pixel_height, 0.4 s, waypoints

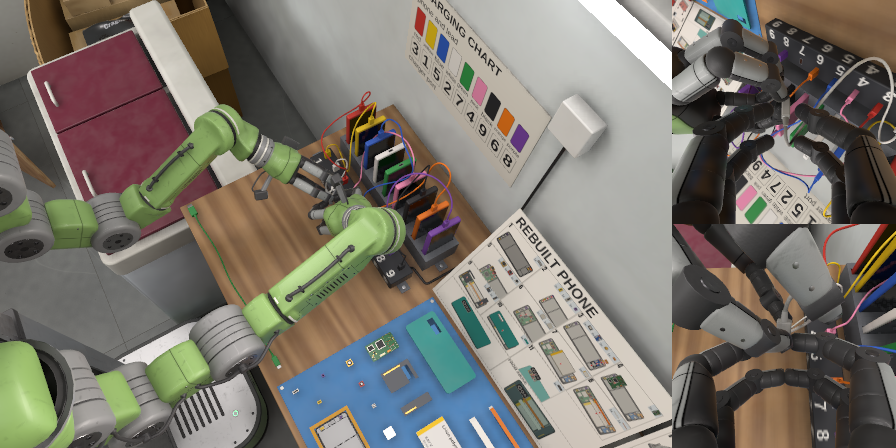R -24 1017 503, -32 77 56, 87 0 50, 8, tips 18 -12 131, 18 12 131, -18 7 130, -18 -6 130. L -29 979 533, 81 56 -18, -31 67 68, 19, tips 18 18 147, 18 -18 147, -18 -17 147, -18 19 146. Base. Camera 1172, -1 91 42, 100 2 0

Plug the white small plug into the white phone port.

R331207155500500500492t500503498i500495498m500497499r500503498 L329185193499503500484t500492500i500509500m500508500r500494500 B500500500
